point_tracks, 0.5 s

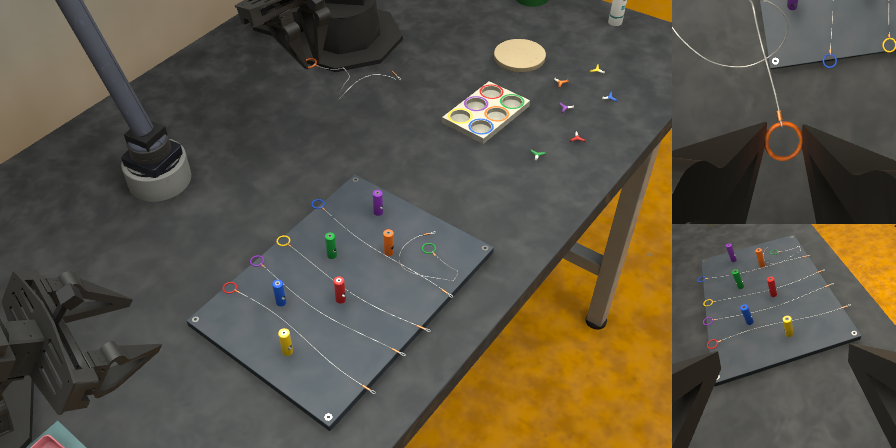R -203 105 786, 69 1 73, 57 61 -55, 66. L -39 -233 1094, 22 81 55, -79 48 -38, 18. Camera 819, -7 -69 -72
0: (15.1, 338.6, 0.698)
1: (114.8, 298.9, 0.809)
2: (151.6, 357.5, 0.762)
10: (285.1, -27.7, 1.028)
11: (296.3, 62.0, 1.087)
12: (318.2, 51.2, 1.101)

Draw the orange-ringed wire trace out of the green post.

0: (15.2, 338.6, 0.698)
1: (115.0, 298.9, 0.809)
2: (151.7, 357.5, 0.762)
10: (291.4, 23.1, 1.043)
11: (319.2, 109.2, 1.078)
12: (334.4, 100.1, 1.090)
